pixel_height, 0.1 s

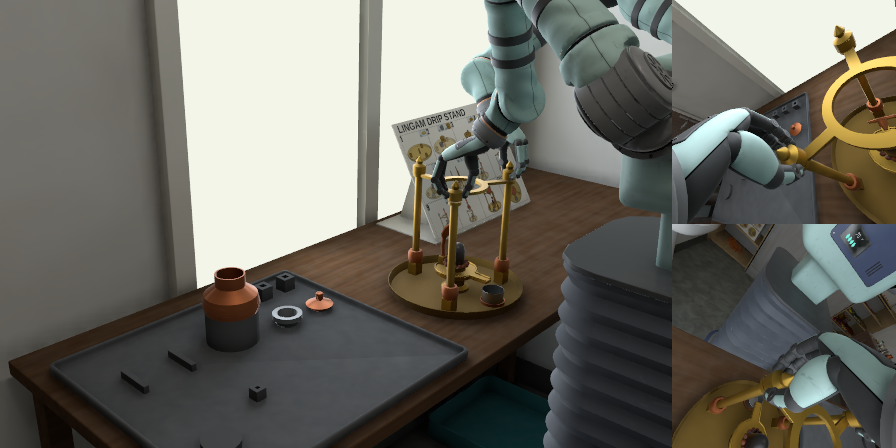R 349 449 1460, 0 100 1, 43 1 -90, 19, tips 12 24 104, 20 54 105, 5 56 105. L 220 449 1330, 0 100 -1, 98 0 -22, 19, tips 13 -23 104, 20 -55 105, 5 -54 105. Base. Camera 698, 0 36 93, 100 0 0

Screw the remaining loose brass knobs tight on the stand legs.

R509170249499550501485t501510498i499497499m500493498 L455191248500550499485t501489497i499507498m500504499 B500500500
